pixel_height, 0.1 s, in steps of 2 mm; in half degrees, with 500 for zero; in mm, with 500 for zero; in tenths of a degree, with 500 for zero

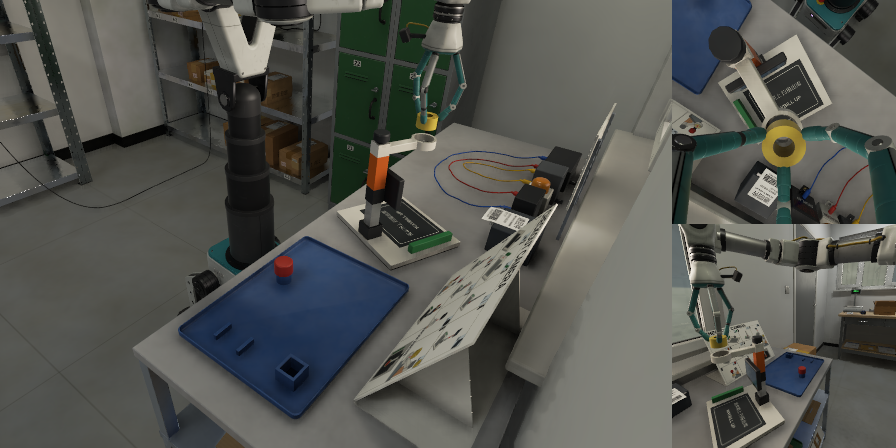R 234 348 973, -1 100 1, 51 0 86, 42, tips 0 -28 199, 24 14 199, -23 13 199. Base. Camera 1407, 3 56 82, 100 -6 0

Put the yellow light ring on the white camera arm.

R427119524497500508485t500508498i488494496m512494496 B500500500
